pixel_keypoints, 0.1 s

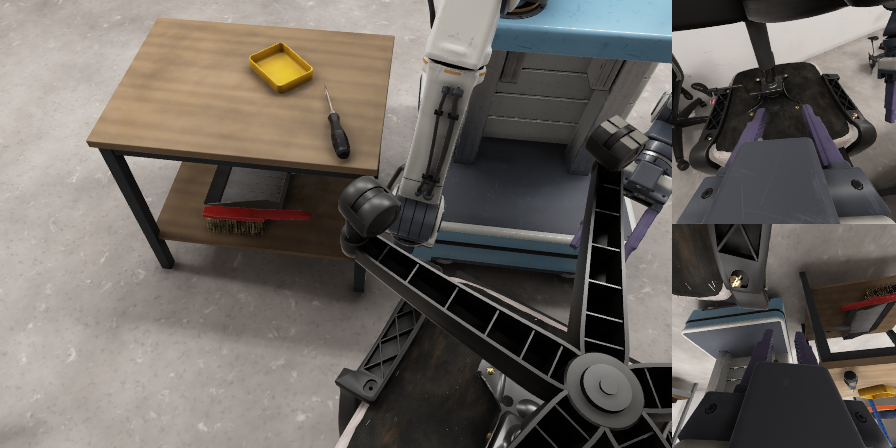R 125 23 915, 10 16 98, -93 -33 15, 30. L 375 39 754, -55 83 -8, -79 -49 36, 50. Camera 1288, -1 -59 -81

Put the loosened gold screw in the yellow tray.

R585520482597561476570542482 L801436500
